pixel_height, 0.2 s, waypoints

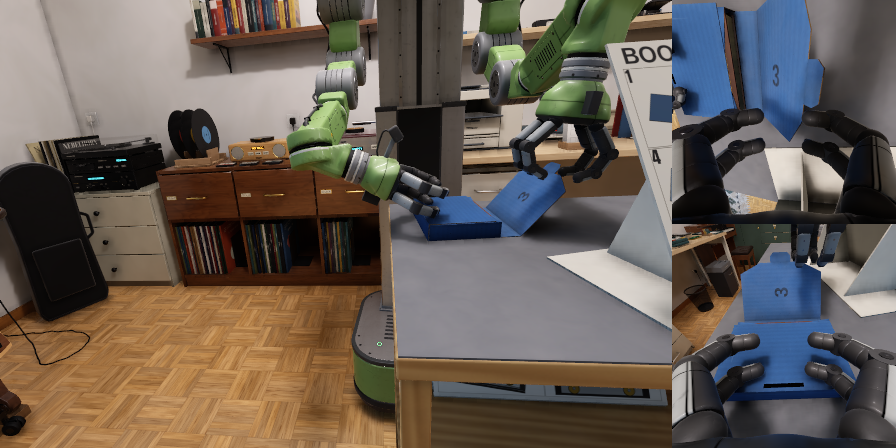R 178 179 614, 91 41 -6, -6 0 -100, 47, tips 18 -31 131, 18 31 131, -18 30 131, -18 -30 131. L 341 144 558, -16 99 0, 99 16 -5, 36, tips 18 25 128, 18 -28 130, -18 -28 130, -18 28 130. Base. Camera 229, -2 33 94, 100 7 0

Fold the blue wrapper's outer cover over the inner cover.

R440201042501499499499t500500500i500500500m500511504r500499501 L566188067500500506498t500497500i500500500m500500500r500500500 B500500500
